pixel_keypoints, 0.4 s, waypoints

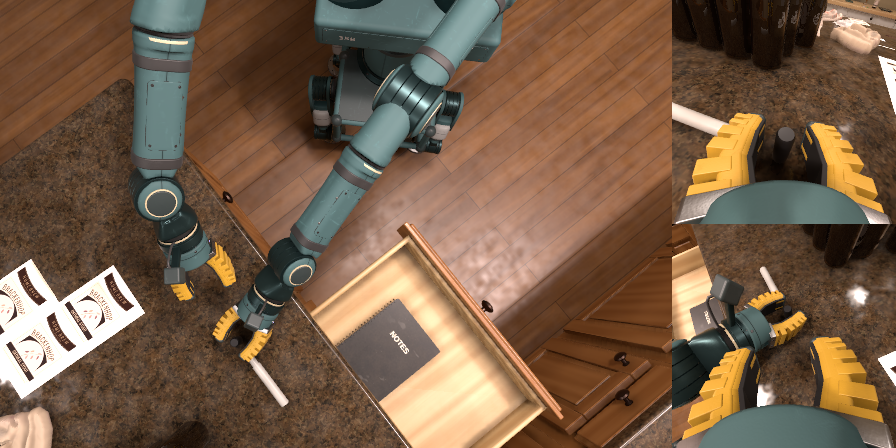R -216 99 906, 22 75 63, -94 33 -5, 47. L -187 220 1007, -56 78 27, -80 -59 7, 36. Camera 1972, 0 -11 -99

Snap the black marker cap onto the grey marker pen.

R342508500388578500353595500 L433603500394670499403680501
